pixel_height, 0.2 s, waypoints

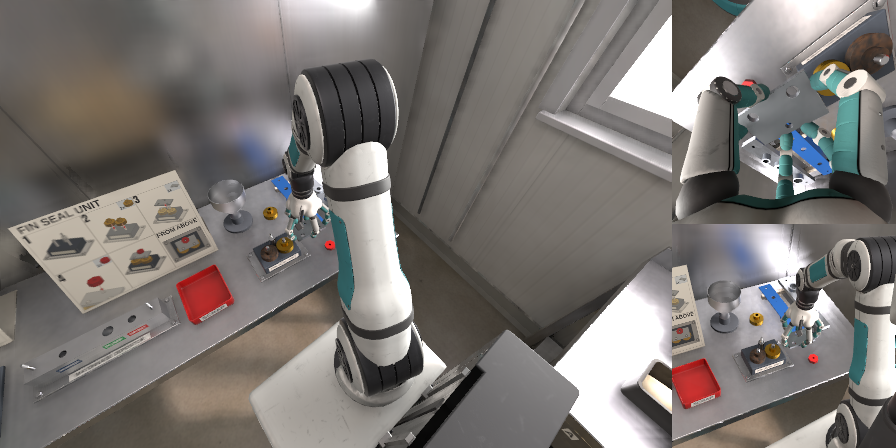R -94 697 565, -1 100 0, -56 0 83, 54, tips 0 -40 147, 54 -16 146, 16 28 144, -16 28 144, -55 -18 146. Camera 831, 0 77 63, 100 0 0

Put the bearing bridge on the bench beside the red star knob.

R319223133500500499485t500527488i465510490m505473491r495473491l535511491
